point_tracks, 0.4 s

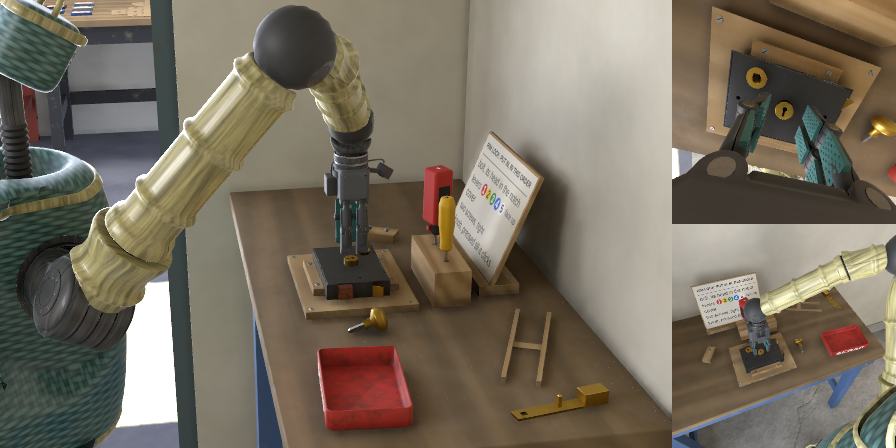R 29 27 2025, 1 93 36, 17 36 -92, 45. Base. Camera 852, 0 -93 -36
0: (350.1, 177.8, 1.982)
1: (347.1, 231.2, 2.055)
2: (353.4, 243.7, 1.996)
base: (0.000, 0.000, 0.000)

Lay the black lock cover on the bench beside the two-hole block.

0: (350.2, 189.5, 1.990)
1: (347.3, 242.2, 2.063)
2: (353.3, 255.1, 2.004)
